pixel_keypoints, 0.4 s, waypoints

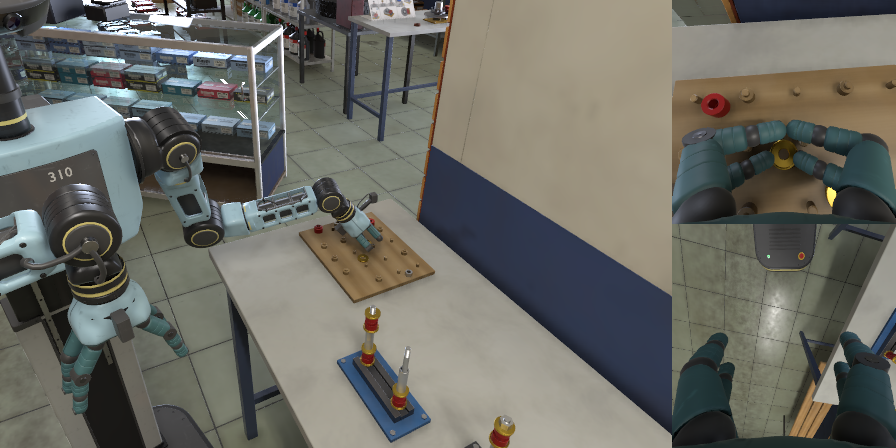R -270 182 619, -4 82 57, 74 -36 57, 112, tips 19 -66 131, 19 66 131, -19 66 131, -19 -66 131. L 102 42 1321, 55 51 66, 40 53 -75, 0, tips 19 9 105, 19 -6 103, -19 -17 109, -19 17 109. Base. Camera 802, 3 -82 -57

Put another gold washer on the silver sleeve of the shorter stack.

R271607500 L515475484539513485536507485t500500500i500500500m500512492r500488492
